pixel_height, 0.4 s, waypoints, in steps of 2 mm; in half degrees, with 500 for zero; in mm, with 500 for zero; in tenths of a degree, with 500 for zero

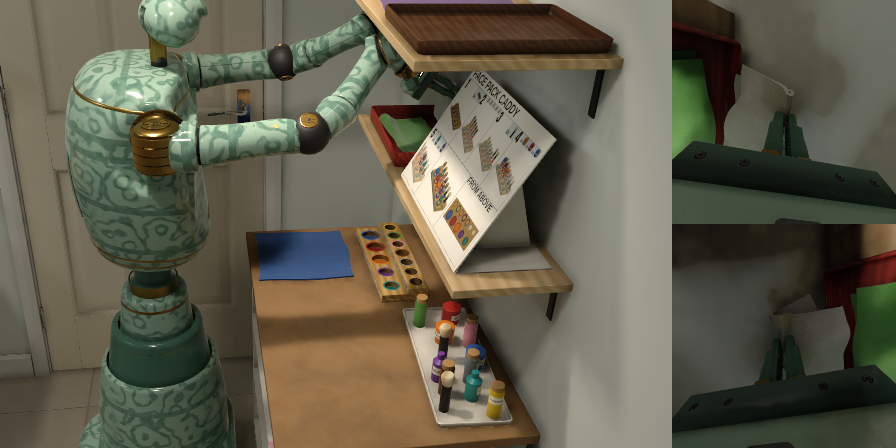R 305 596 1757, 86 50 13, -50 87 -6, 6. L 277 586 1919, 86 50 13, 49 -87 5, 6. Base. Camera 1896, 2 48 88, 100 -4 0

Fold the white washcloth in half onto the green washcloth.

R453096644500499502501 L434072648499500502501 B500500500
